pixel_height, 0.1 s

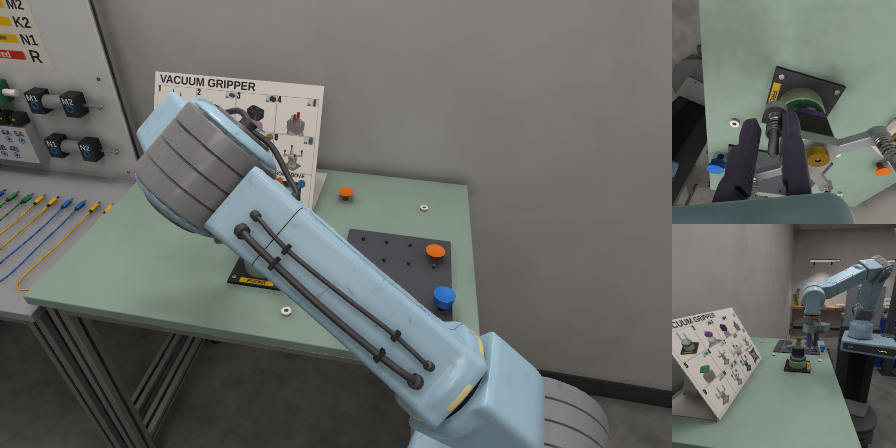R -211 512 632, 1 100 0, -32 0 95, 21. Base. Camera 651, 1 62 78, 100 -2 0

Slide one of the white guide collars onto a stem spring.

R214217156500500500501 B500500500
